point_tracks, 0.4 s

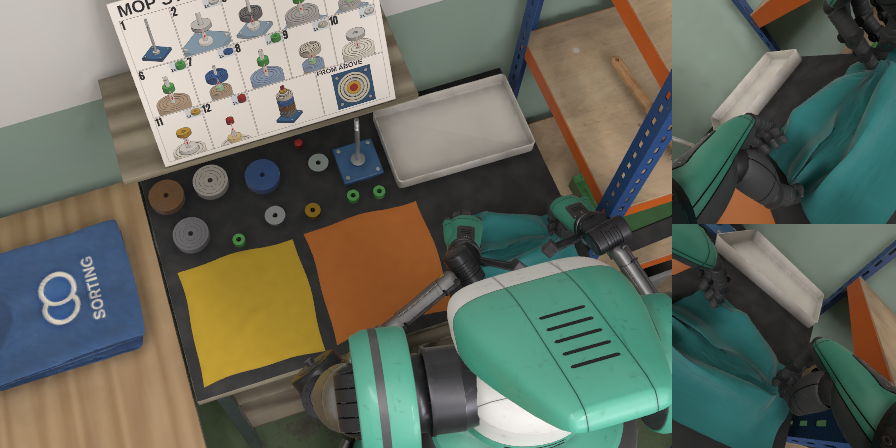R 449 14 1801, 4 41 91, -31 -86 40, 0, tips 11 46 121, 22 51 126, 4 58 125, -13 48 122, -28 49 109. L 272 44 1822, 6 32 95, -12 94 -31, 59, tips 16 -10 124, 21 -84 125, 4 -84 126, -12 -84 122, -27 -86 109. Base. Camera 1709, -4 -41 -91
0: (567.2, 204.9, 1.692)
1: (557.3, 234.3, 1.797)
2: (553.3, 225.8, 1.805)
3: (0.011, 0.046, 0.121)
4: (0.022, 0.051, 0.126)
5: (0.004, 0.058, 0.125)
6: (-0.013, 0.048, 0.122)
7: (-0.028, 0.049, 0.109)
10: (472.2, 226.0, 1.709)
11: (465.5, 262.6, 1.810)
12: (468.3, 226.2, 1.834)
13: (0.016, -0.010, 0.124)
14: (0.021, -0.084, 0.125)
15: (0.004, -0.084, 0.126)
16: (-0.012, -0.084, 0.122)
17: (-0.027, -0.086, 0.109)
base: (0.000, 0.000, 0.000)

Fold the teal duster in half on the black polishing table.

0: (567.1, 204.8, 1.692)
1: (557.3, 234.3, 1.797)
2: (553.2, 225.7, 1.805)
3: (0.019, 0.072, 0.106)
4: (0.018, 0.027, 0.114)
5: (0.004, 0.047, 0.121)
10: (472.3, 224.6, 1.712)
11: (466.1, 260.0, 1.812)
12: (468.3, 230.4, 1.835)
13: (0.015, -0.016, 0.124)
14: (0.021, -0.075, 0.125)
15: (0.004, -0.075, 0.126)
16: (-0.012, -0.076, 0.122)
17: (-0.027, -0.077, 0.109)
